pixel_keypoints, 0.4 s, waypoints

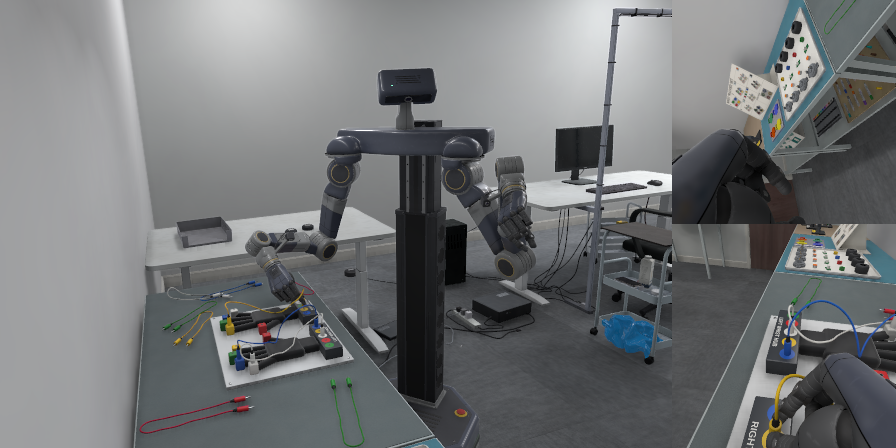R -110 241 1549, 57 78 26, 16 21 -96, 0, tips 14 37 125, 17 57 127, 6 45 63, -10 43 56, -22 42 51. L 479 52 1218, 46 84 -28, 75 -20 64, 11, tips 15 -28 125, 15 -65 125, 7 -43 74, -10 -41 66, -21 -40 59. Base. Camera 1451, -4 -97 -25

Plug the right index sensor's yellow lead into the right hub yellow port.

R442570500464611500465614500t502522492i503477491m500500500r500500500l501499501 L663470500692527502685532498t500501499i500500500m500500499r500500500l500500500 B500500500
